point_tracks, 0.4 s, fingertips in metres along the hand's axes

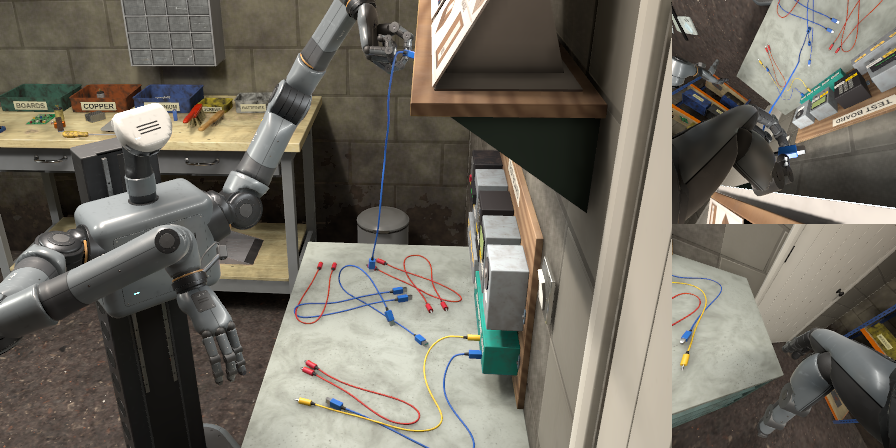R -215 245 1313, 3 89 45, 58 35 -74, 96, tips 17 -13 122, 29 106 123, 6 107 125, -18 107 121. L 154 -356 1474, 88 37 -29, 39 -92 -1, 1, tips 17 -34 107, 25 -58 110, 6 -45 64, -14 -43 56. Base. Camera 1002, -3 -89 -45
0: (213.2, 299.8, 1.259)
1: (206.2, 339.4, 1.356)
2: (234.6, 369.7, 1.270)
3 thumb: (0.017, -0.013, 0.122)
4 index: (0.029, 0.106, 0.123)
5 middle: (0.006, 0.107, 0.125)
6 ring: (-0.018, 0.107, 0.121)
10: (357.6, 36.3, 1.509)
11: (410.3, 48.7, 1.473)
12: (406.5, 57.8, 1.474)
13 thumb: (0.017, -0.034, 0.107)
14 index: (0.025, -0.058, 0.110)
15 middle: (0.006, -0.045, 0.064)
16 ring: (-0.014, -0.043, 0.056)
base: (0.000, 0.000, 0.000)

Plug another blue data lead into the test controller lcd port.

0: (213.1, 299.9, 1.259)
1: (206.1, 339.4, 1.355)
2: (234.6, 369.7, 1.270)
10: (357.5, 36.2, 1.509)
11: (410.2, 48.8, 1.473)
12: (406.5, 57.6, 1.474)
13 thumb: (0.021, -0.053, 0.098)
14 index: (0.024, -0.039, 0.095)
16 ring: (-0.013, -0.043, 0.056)
